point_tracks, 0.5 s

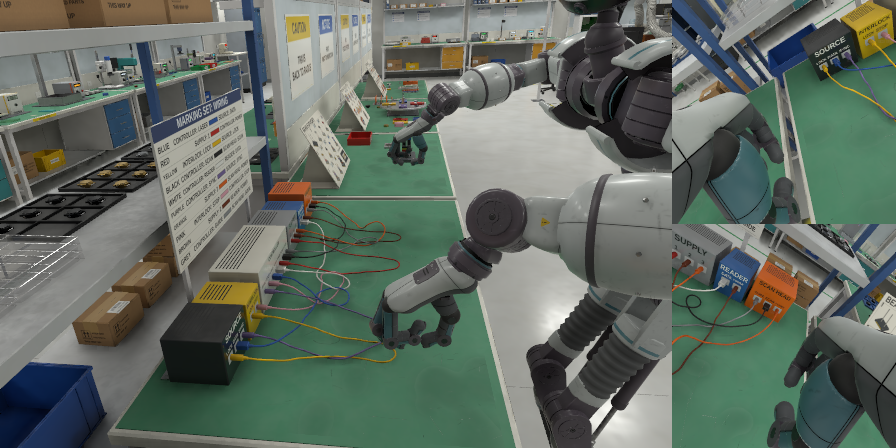R 250 -206 1647, 6 91 40, -95 -7 29, 10, tips 24 37 133, 26 80 135, 9 54 93. L 124 199 749, 5 92 39, 100 -6 2, 10, tips 24 -37 133, 26 -80 135, 8 -54 93. Base. Camera 675, -5 -91 -40
0: (406.5, 130.3, 1.599)
1: (410.7, 164.4, 1.642)
2: (402.1, 164.1, 1.651)
3: (0.024, 0.037, 0.133)
4: (0.026, 0.080, 0.135)
5: (0.009, 0.054, 0.093)
10: (414.0, 282.2, 0.702)
11: (421.9, 347.1, 0.749)
12: (403.2, 348.3, 0.749)
13: (0.024, -0.037, 0.133)
14: (0.026, -0.080, 0.135)
15: (0.008, -0.054, 0.093)
base: (0.000, 0.000, 0.000)

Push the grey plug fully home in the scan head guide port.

done
